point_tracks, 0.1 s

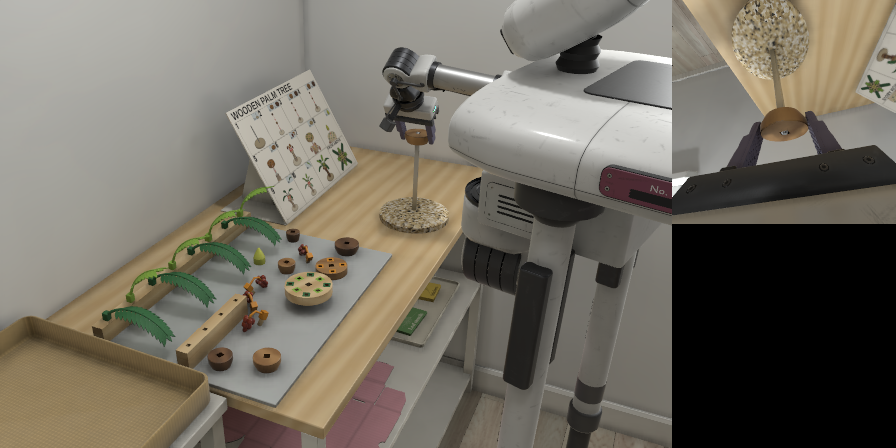R 190 -205 1602, 24 52 82, -89 -21 40, 59. Base. Camera 774, -1 -89 -46
0: (408.5, 100.3, 1.503)
1: (432.5, 137.5, 1.586)
2: (400.8, 132.1, 1.617)
base: (0.000, 0.000, 0.000)

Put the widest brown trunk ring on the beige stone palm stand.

0: (408.3, 107.0, 1.510)
1: (430.2, 143.3, 1.595)
2: (402.5, 138.4, 1.622)
